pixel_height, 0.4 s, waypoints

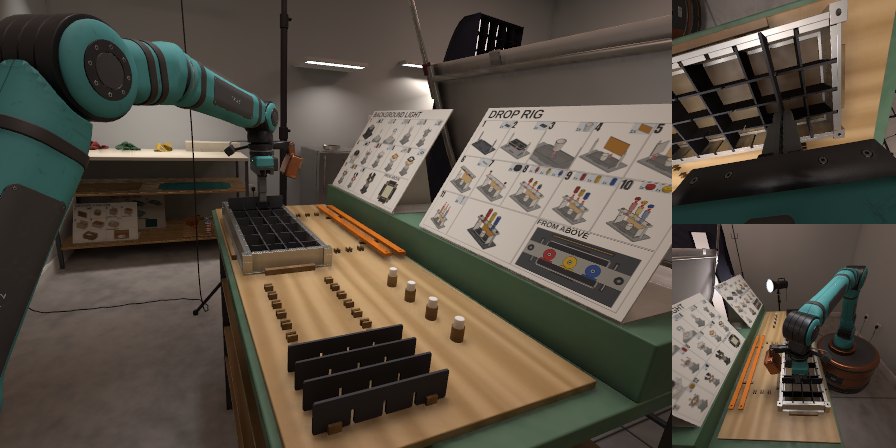R -203 218 1011, 2 100 0, -37 0 93, 2. Camera 299, 1 27 96, 100 -5 0

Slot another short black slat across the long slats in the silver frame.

R262203061500500502498
